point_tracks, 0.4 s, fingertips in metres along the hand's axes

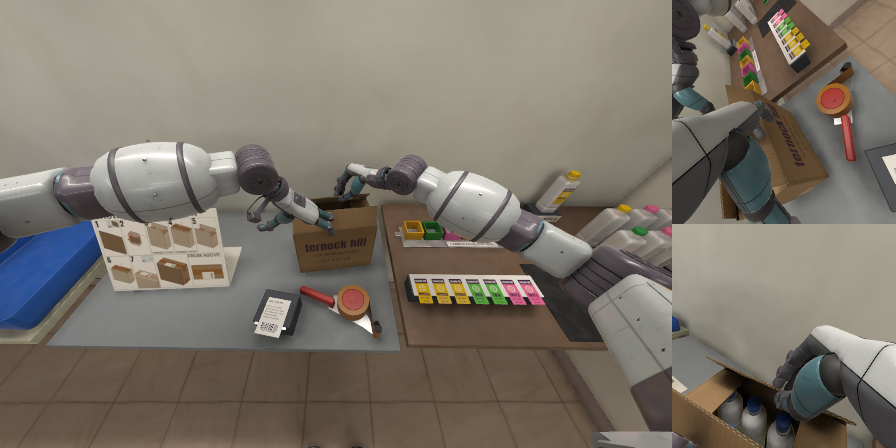R 20 -99 774, -51 57 64, -31 -82 48, 2, tips 22 48 152, 34 69 155, 10 72 156. L -118 25 680, -27 53 80, -95 -5 -29, 119, tips 21 45 130, 30 -159 130, -3 -142 139. Base. Head 0 46. Camera 1533, 0 -70 -72
0: (361.0, 169.3, 0.697)
1: (341.7, 196.8, 0.769)
2: (339.7, 192.0, 0.780)
3 thumb: (0.022, 0.048, 0.152)
4 index: (0.034, 0.069, 0.155)
5 middle: (0.010, 0.072, 0.156)
10: (302.3, 208.3, 0.584)
11: (272.4, 230.4, 0.660)
12: (318.5, 232.2, 0.701)
13 thumb: (0.021, 0.045, 0.130)
14 index: (0.030, -0.159, 0.130)
15 middle: (-0.003, -0.142, 0.139)
base: (0.000, 0.000, 0.000)
head: (0.001, 0.799)

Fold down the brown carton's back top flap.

0: (360.6, 170.4, 0.698)
1: (341.4, 198.1, 0.769)
2: (339.4, 193.7, 0.779)
3 thumb: (0.023, 0.061, 0.147)
4 index: (0.032, 0.059, 0.151)
5 middle: (0.008, 0.058, 0.150)
10: (302.2, 207.3, 0.591)
11: (270.6, 230.4, 0.660)
12: (316.0, 230.8, 0.710)
13 thumb: (0.021, 0.044, 0.130)
15 middle: (-0.013, -0.138, 0.138)
head: (0.004, 0.800)
